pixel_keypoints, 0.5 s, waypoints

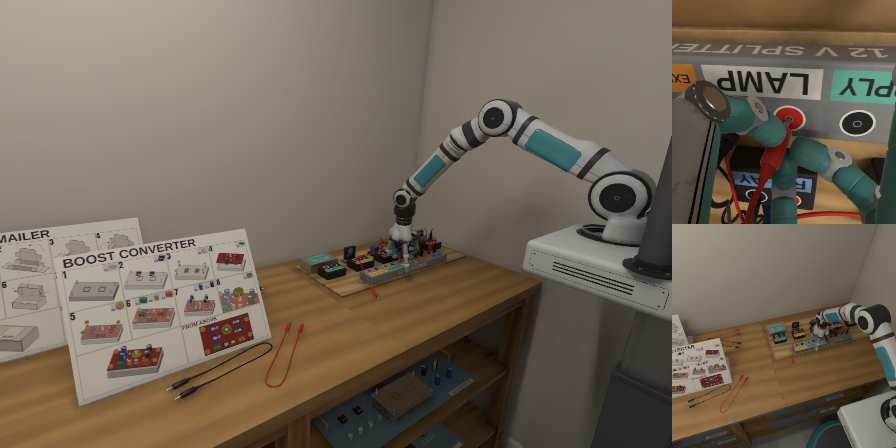R 253 129 1424, 1 90 43, -95 -12 28, 9, tips 0 -12 132, 107 -35 134, 7 10 131, -8 11 132, -101 -33 138. Base. Camera 570, 4 -96 -28

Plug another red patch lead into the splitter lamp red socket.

R565507503566551496561550494t500502499i500500500m500500500r501498499l499500500
